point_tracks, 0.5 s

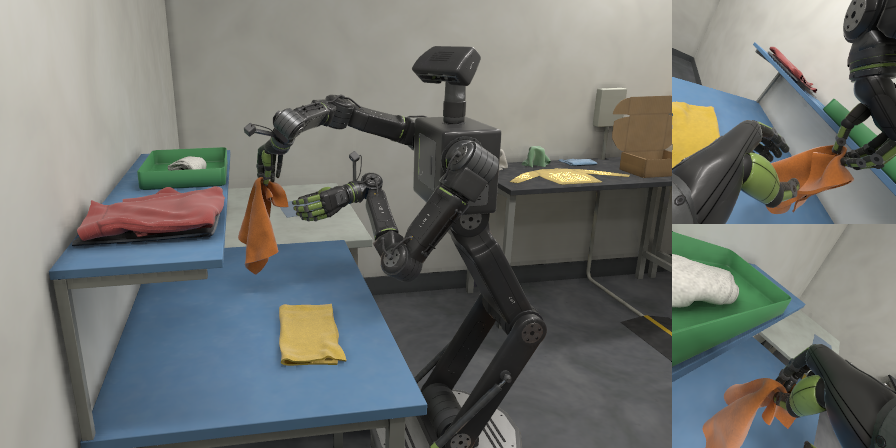R -209 -130 1707, -16 91 38, -40 -41 82, 6, tips 13 36 125, 21 57 126, 4 57 126, -12 51 122, -28 53 109. L -105 -65 1708, -96 15 25, 20 -31 93, 40, tips 15 -19 124, 21 -75 125, 4 -75 125, -13 -75 122, -28 -77 109. Base. Camera 1574, -1 -95 -31
0: (267.9, 138.5, 1.662)
1: (264.4, 180.0, 1.697)
2: (261.8, 176.9, 1.718)
3: (0.013, 0.036, 0.125)
4: (0.021, 0.057, 0.126)
5: (0.004, 0.057, 0.126)
6: (-0.012, 0.051, 0.122)
7: (-0.028, 0.053, 0.109)
10: (338.2, 193.9, 1.677)
11: (301.4, 197.8, 1.736)
12: (296.1, 203.5, 1.680)
13: (0.015, -0.019, 0.124)
14: (0.021, -0.075, 0.125)
15: (0.004, -0.075, 0.125)
16: (-0.013, -0.075, 0.122)
17: (-0.028, -0.077, 0.109)
base: (0.000, 0.000, 0.000)

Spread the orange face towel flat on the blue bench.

0: (267.9, 138.5, 1.662)
1: (264.1, 179.6, 1.699)
2: (262.1, 177.2, 1.716)
3: (0.015, 0.039, 0.124)
4: (0.021, 0.054, 0.125)
5: (0.004, 0.057, 0.125)
7: (-0.027, 0.053, 0.109)
10: (338.3, 193.9, 1.677)
11: (301.4, 197.8, 1.736)
12: (296.1, 203.4, 1.680)
13: (0.015, -0.020, 0.124)
14: (0.021, -0.074, 0.125)
